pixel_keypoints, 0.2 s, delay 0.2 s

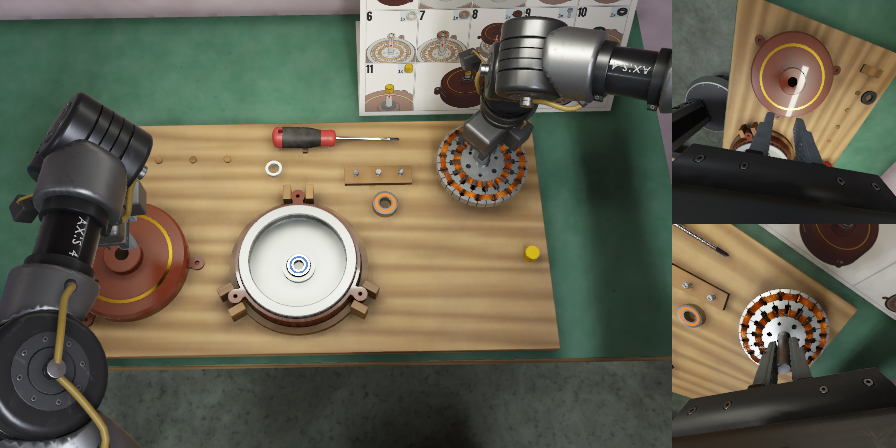R 226 -110 1110, 0 37 93, 72 -64 25, 16. L -275 7 975, 0 36 93, -9 -93 36, 28. Base. Camera 1088, 0 -37 -93

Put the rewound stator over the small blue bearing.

R668317482647387486656375482 L264451500
